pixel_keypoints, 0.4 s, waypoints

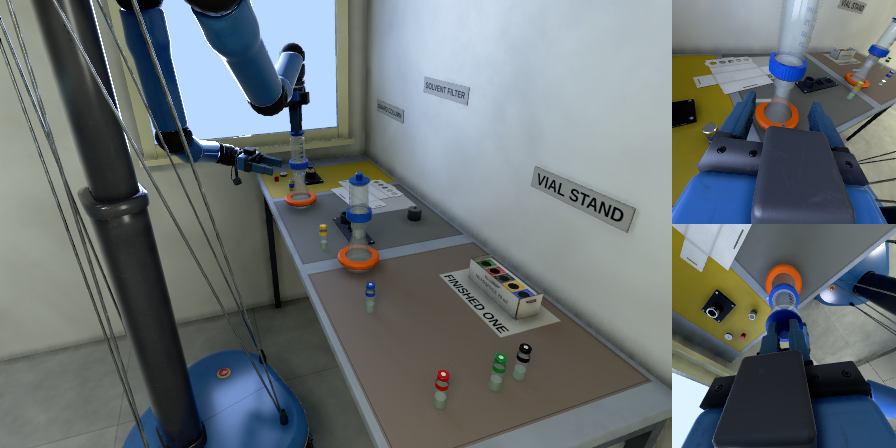R -133 -324 1371, 1 89 46, -22 45 -87, 17. L -220 -203 1458, 96 25 -14, -24 44 -86, 76. Base. Camera 1419, -2 -89 -46

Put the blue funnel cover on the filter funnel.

R459307505461361502459364508 L407402499433420500443407500 B500500500
